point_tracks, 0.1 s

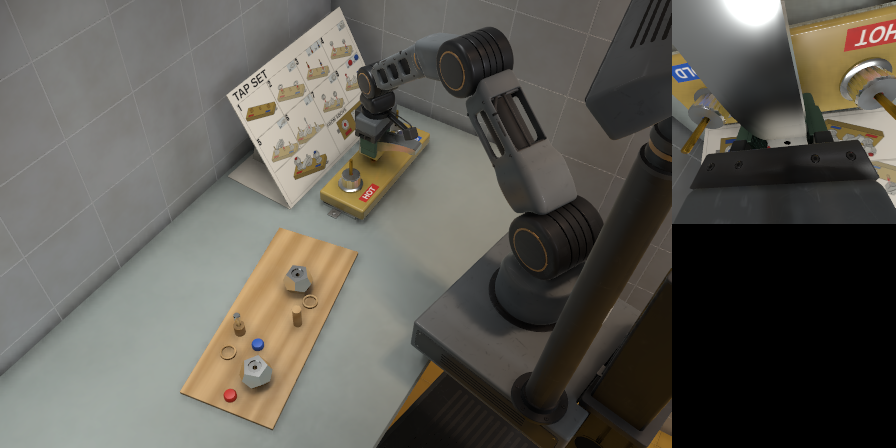R 91 -187 1498, 0 65 76, -55 63 -54, 42. Base. Camera 1938, 0 -65 -76
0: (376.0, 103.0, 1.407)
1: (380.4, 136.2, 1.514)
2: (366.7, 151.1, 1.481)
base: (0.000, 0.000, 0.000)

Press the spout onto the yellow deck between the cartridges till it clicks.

0: (376.2, 107.5, 1.416)
1: (379.5, 141.4, 1.521)
2: (368.1, 153.9, 1.493)
